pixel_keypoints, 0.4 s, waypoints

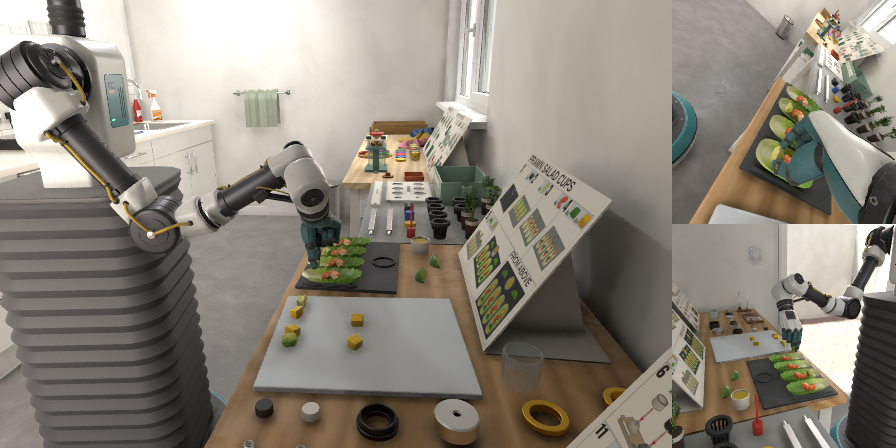R -45 78 951, 2 95 32, 17 -32 93, 9, tips 15 30 124, 15 63 125, 7 45 63, -10 43 56, -22 42 51. Base. Camera 434, -2 -95 -32

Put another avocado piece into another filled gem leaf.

R478488514479566518481561509t501511497i502489497m500500500r500500500l500500500 B500500500
